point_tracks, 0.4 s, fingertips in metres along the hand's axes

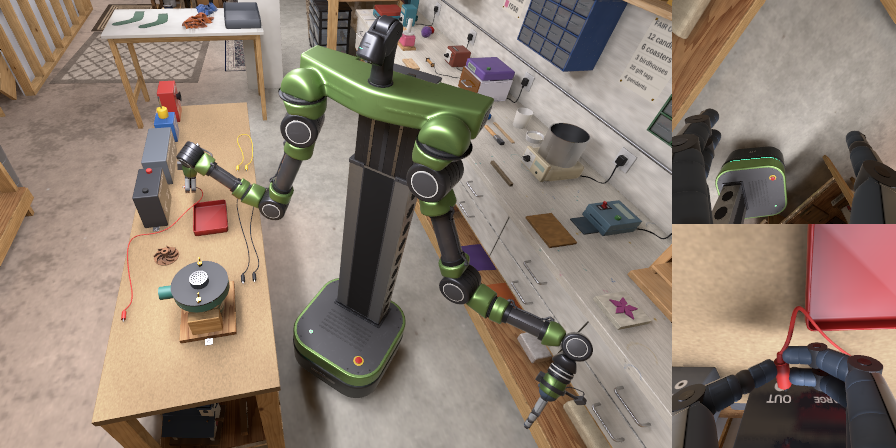R -595 -145 1592, -25 69 68, 27 73 -63, 6, tips 0 -14 126, 12 7 130, -12 11 130. L 600 538 1162, -4 77 63, -66 46 -60, 126, tips 0 75 145, 12 -74 147, -12 -74 147. Base. Camera 1972, 5 -71 -70
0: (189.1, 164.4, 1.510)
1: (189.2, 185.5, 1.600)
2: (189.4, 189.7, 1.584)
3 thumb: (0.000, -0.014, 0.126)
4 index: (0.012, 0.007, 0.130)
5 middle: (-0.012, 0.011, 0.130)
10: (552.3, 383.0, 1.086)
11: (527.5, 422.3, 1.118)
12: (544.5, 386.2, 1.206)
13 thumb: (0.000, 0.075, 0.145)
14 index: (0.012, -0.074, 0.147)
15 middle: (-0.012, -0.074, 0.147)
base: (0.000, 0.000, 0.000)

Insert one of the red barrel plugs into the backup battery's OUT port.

0: (181.9, 171.5, 1.546)
1: (185.9, 193.2, 1.634)
2: (185.9, 196.3, 1.621)
3 thumb: (0.000, -0.004, 0.121)
4 index: (0.012, -0.002, 0.125)
5 middle: (-0.012, 0.001, 0.125)
10: (552.2, 382.9, 1.086)
11: (527.4, 422.2, 1.118)
12: (544.5, 386.1, 1.206)
